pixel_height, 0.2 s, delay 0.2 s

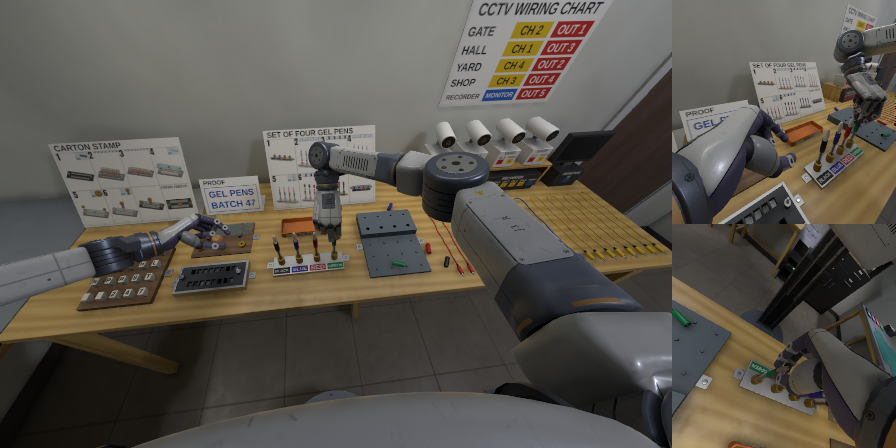R -5 518 417, 0 100 0, 4 0 -100, 4, tips 15 38 124, 24 56 125, 6 56 125, -10 40 60, -21 40 55. L -305 480 372, 72 68 12, -13 30 -94, 10, tips 15 -29 124, 15 -64 125, 7 -44 74, -10 -40 66, -21 -39 60. Base. Head -7 49. Camera 655, 0 75 66, 100 0 0

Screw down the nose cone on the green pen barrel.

R333233138500604501496t500510496i499495499m500496498r500501497l500501497 L223237175500500500501t500500500i500500500m500500499l500500500 B500500500
